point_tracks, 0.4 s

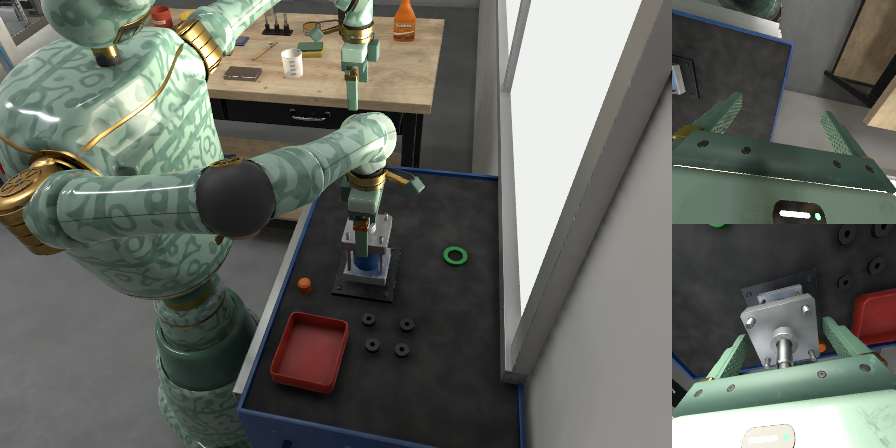R 60 9 932, 5 71 71, -22 70 -68, 102. L 50 -299 1102, 5 70 71, 22 -70 68, 110. Base. Camera 795, -5 -70 -71
0: (366.3, 179.3, 0.848)
1: (371.8, 206.2, 0.974)
2: (360.7, 251.8, 0.891)
10: (356.1, 37.0, 1.017)
11: (362.5, 74.7, 1.146)
12: (351.4, 104.7, 1.058)
base: (0.000, 0.000, 0.000)

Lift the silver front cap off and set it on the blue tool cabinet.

0: (366.5, 179.5, 0.848)
1: (370.8, 211.4, 0.965)
2: (362.3, 246.1, 0.901)
